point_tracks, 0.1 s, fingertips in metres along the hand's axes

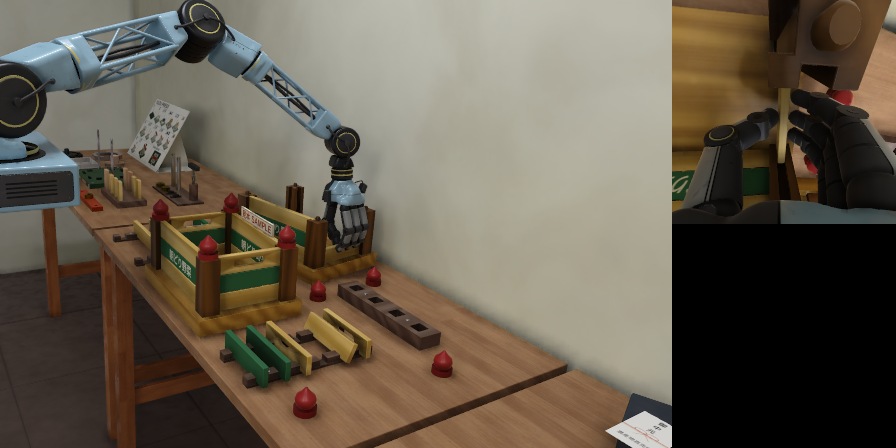R 17 48 1725, 0 97 24, 72 16 -67, 13, tips 0 -19 176, 30 17 178, 0 17 178, -30 17 178. Base. Camera 648, 7 -95 -30
0: (341.1, 197.8, 1.696)
1: (336.9, 239.0, 1.736)
2: (345.5, 241.2, 1.714)
3 thumb: (0.000, -0.019, 0.176)
4 index: (0.030, 0.017, 0.178)
5 middle: (0.000, 0.017, 0.178)
6 ring: (-0.030, 0.017, 0.178)
base: (0.000, 0.000, 0.000)

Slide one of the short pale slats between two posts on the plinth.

0: (342.6, 184.6, 1.678)
1: (337.8, 226.5, 1.719)
2: (347.7, 228.7, 1.695)
3 thumb: (0.000, -0.021, 0.176)
4 index: (0.030, 0.019, 0.178)
5 middle: (0.000, 0.018, 0.178)
6 ring: (-0.030, 0.018, 0.178)
